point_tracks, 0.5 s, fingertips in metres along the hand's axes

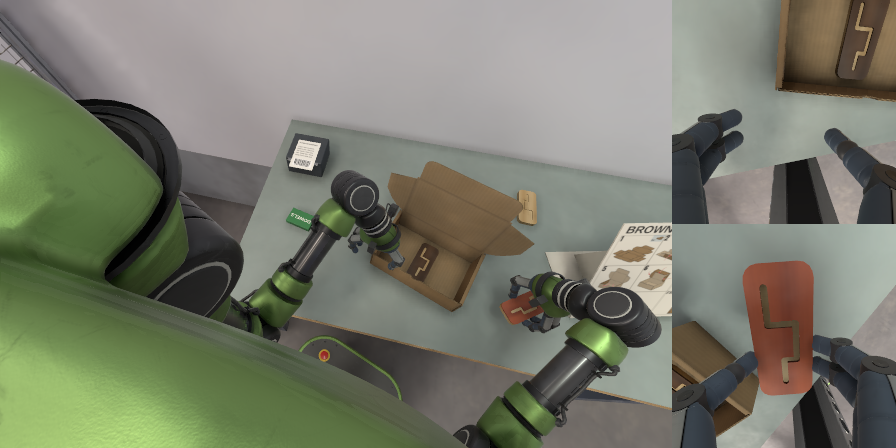R 442 198 729, 1 47 88, 38 81 -44, 47, tips 0 -32 144, 12 32 146, -12 32 146. L 95 77 761, 0 46 89, 84 48 -25, 80, tips 0 49 145, 12 -48 147, -12 -47 147. Base. Camera 856, 0 -46 -89
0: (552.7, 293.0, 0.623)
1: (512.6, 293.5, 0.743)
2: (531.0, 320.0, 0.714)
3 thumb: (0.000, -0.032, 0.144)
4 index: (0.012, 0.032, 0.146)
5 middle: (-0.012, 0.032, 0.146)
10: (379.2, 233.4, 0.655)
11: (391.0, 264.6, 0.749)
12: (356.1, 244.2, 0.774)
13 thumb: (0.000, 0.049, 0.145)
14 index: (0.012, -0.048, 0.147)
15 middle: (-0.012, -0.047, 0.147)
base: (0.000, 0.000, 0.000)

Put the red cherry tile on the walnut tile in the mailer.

0: (485.7, 257.1, 0.639)
1: (454.8, 268.3, 0.754)
2: (473.6, 282.7, 0.737)
3 thumb: (0.000, -0.001, 0.133)
4 index: (0.012, 0.005, 0.139)
5 middle: (-0.012, 0.005, 0.138)
10: (379.1, 233.5, 0.655)
11: (390.9, 264.7, 0.748)
12: (356.0, 244.2, 0.774)
